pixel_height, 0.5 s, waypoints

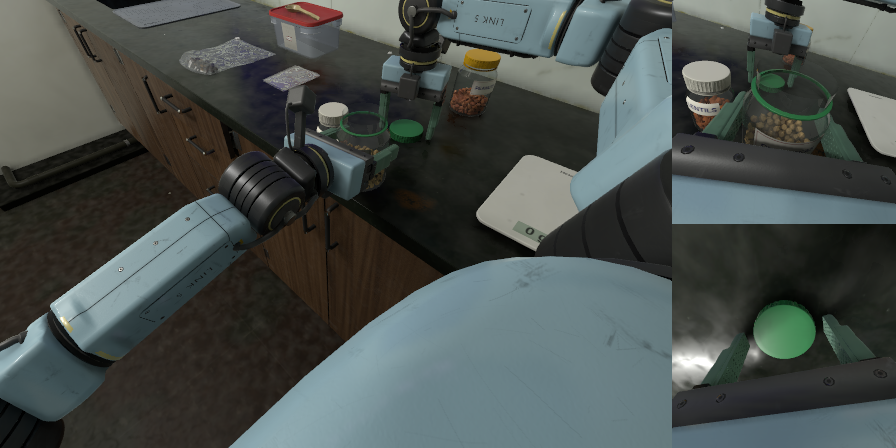R 143 345 585, 0 100 0, 89 0 -45, 88. L 46 276 420, 60 20 77, 79 0 -61, 78. Camera 363, 0 74 68, 100 0 0

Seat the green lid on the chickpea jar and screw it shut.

R405127014500500500500 L365142088500500500490
